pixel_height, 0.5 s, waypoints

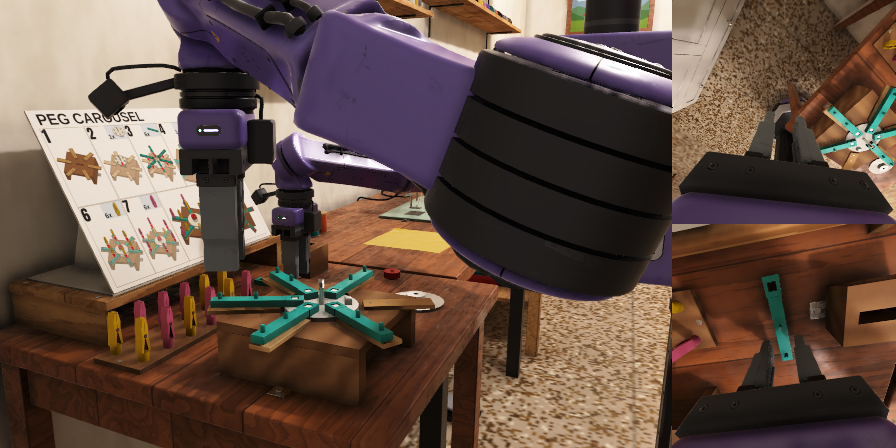R -76 308 1047, 0 100 0, 41 0 91, 31. L -98 129 495, 0 100 0, -2 0 100, 28. Base. Camera 346, 0 21 98, 100 1 0

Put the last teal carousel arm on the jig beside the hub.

R295279017 L225250218 B500500500
